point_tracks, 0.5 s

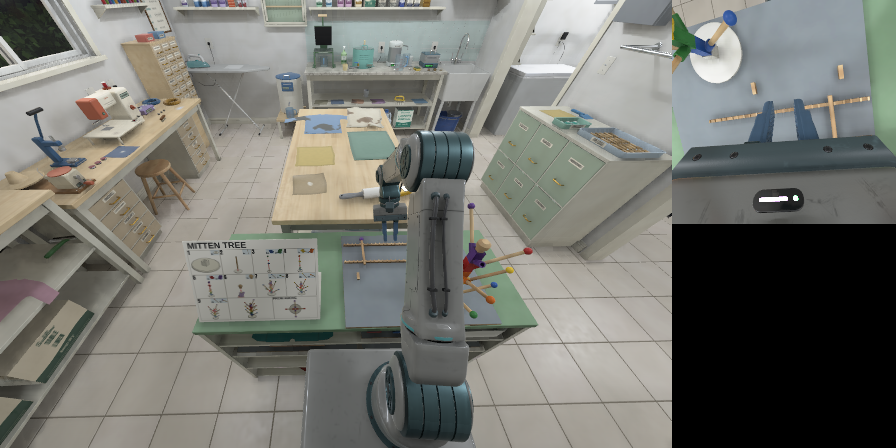R 195 48 806, 11 92 37, -99 6 15, 24. Base. Camera 1605, 0 -69 -72
0: (388.5, 204.6, 0.762)
1: (395.4, 236.0, 0.803)
2: (383.0, 236.6, 0.810)
base: (0.000, 0.000, 0.000)

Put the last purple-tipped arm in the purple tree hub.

0: (366.1, 213.3, 0.890)
1: (371.5, 242.0, 0.917)
2: (360.8, 242.3, 0.917)
